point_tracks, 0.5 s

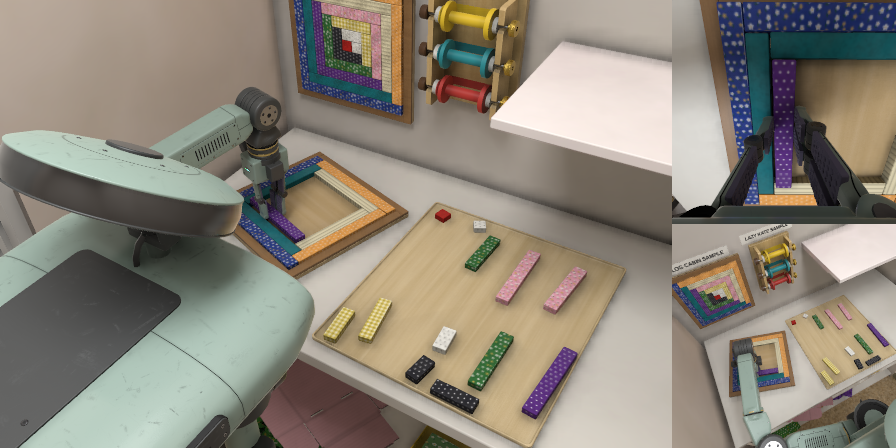R -141 -37 1472, 4 76 65, 79 -42 45, 24. Base. Camera 939, -6 -77 -63
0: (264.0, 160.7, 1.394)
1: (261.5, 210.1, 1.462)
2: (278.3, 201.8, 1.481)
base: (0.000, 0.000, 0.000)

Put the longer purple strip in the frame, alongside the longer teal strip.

0: (260.9, 163.9, 1.401)
1: (261.8, 212.8, 1.469)
2: (274.7, 206.3, 1.484)
